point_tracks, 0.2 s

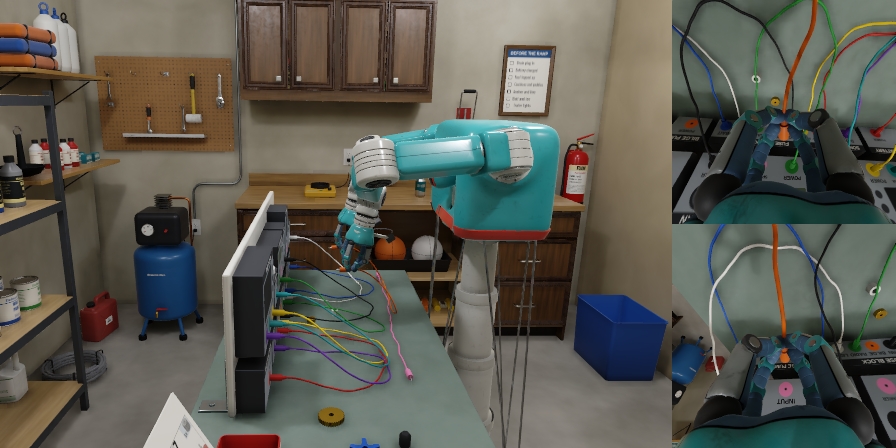R 25 69 1641, -25 93 26, -75 -2 -66, 6, tips 0 -5 121, 6 0 122, 0 15 124, -14 0 124. L 46 123 1405, -25 95 20, 78 32 -54, 9, tips 0 8 122, 8 0 122, 0 -14 124, -14 0 124. Base. Camera 626, 2 -97 -24
0: (351.9, 209.9, 1.609)
1: (345.3, 243.8, 1.649)
2: (339.5, 243.8, 1.632)
3: (0.000, -0.005, 0.121)
4: (0.006, 0.000, 0.122)
5: (0.000, 0.015, 0.124)
6: (-0.014, 0.000, 0.124)
10: (361.9, 226.3, 1.381)
11: (355.1, 268.1, 1.397)
12: (347.0, 264.4, 1.413)
13: (0.000, 0.008, 0.122)
14: (0.008, 0.000, 0.122)
15: (0.000, -0.014, 0.124)
16: (-0.014, 0.000, 0.124)
base: (0.000, 0.000, 0.000)

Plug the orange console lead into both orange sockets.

0: (344.0, 223.8, 1.631)
1: (336.6, 256.9, 1.669)
2: (332.4, 257.1, 1.655)
3: (0.000, 0.008, 0.112)
4: (-0.017, 0.000, 0.105)
5: (0.000, -0.013, 0.106)
6: (0.014, 0.000, 0.105)
10: (353.8, 241.9, 1.399)
11: (345.3, 282.1, 1.419)
12: (340.1, 279.3, 1.431)
13: (0.000, -0.007, 0.111)
14: (-0.016, 0.000, 0.105)
15: (0.000, 0.013, 0.106)
16: (0.013, 0.000, 0.106)
